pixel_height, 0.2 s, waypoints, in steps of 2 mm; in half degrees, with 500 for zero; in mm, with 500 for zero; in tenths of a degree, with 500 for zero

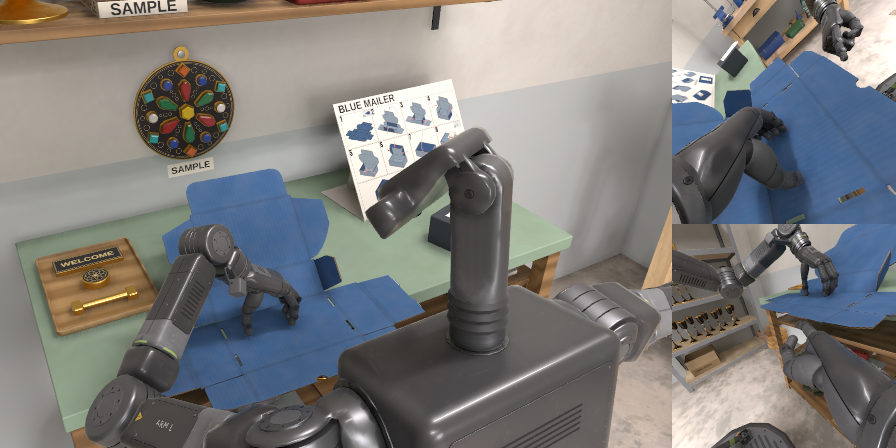R 155 818 737, -50 60 -62, -85 -23 47, 0, tips 36 85 80, 27 143 97, 5 40 64, -10 37 58, -22 37 54. L -99 750 898, 0 100 1, -89 1 -45, 70, tips 15 -4 124, 21 -89 125, 4 -89 125, -12 -90 122, -28 -91 109. Base. Camera 1569, 2 51 86, 100 -4 0

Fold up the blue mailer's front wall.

R379417368500500501501t499500500i500500500m500500500r500500500l500500500 L270325406500499500501t500499500i500500500m500502500r499500500l500501501 B500500500
